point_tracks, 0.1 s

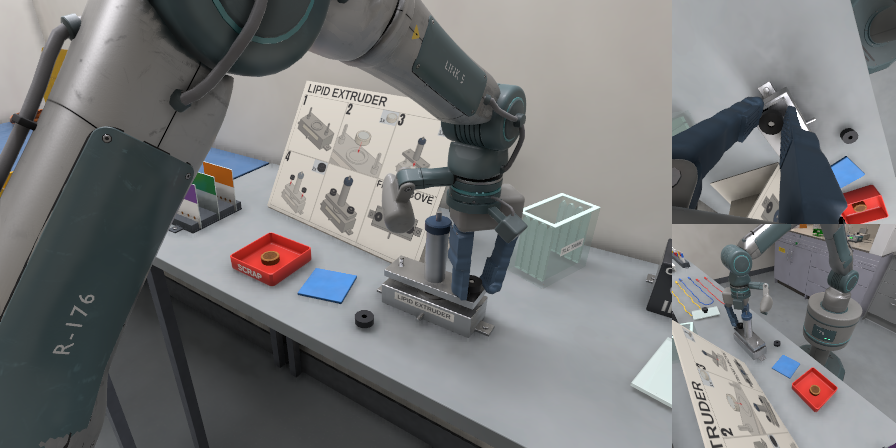R 184 90 660, 4 88 47, -99 9 -8, 27. Camera 473, -4 -88 -47
0: (471.4, 210.8, 0.603)
1: (479.2, 284.2, 0.662)
2: (447.3, 287.5, 0.658)

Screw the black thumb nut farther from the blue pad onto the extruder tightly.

0: (468.7, 209.3, 0.607)
1: (481.2, 285.5, 0.658)
2: (440.3, 282.1, 0.669)
